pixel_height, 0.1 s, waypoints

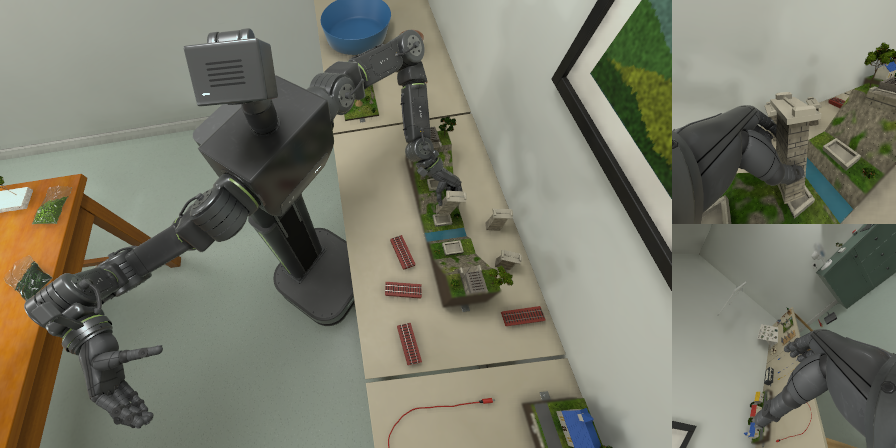R -333 517 -2, 98 10 -14, -16 22 -96, 81, tips 13 -10 103, 18 89 104, 3 90 105, -11 90 102, -24 88 86. L 275 977 532, 3 79 -61, -99 10 9, 25, tips 14 -12 105, 13 -63 105, 6 -38 52, -9 -36 47, -18 -35 43. Base. Camera 1115, -9 90 43, 100 10 0

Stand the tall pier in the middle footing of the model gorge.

R146384598 L446206109484482488485t500481496i502518496m500500500r501501501l501501502 B500500500
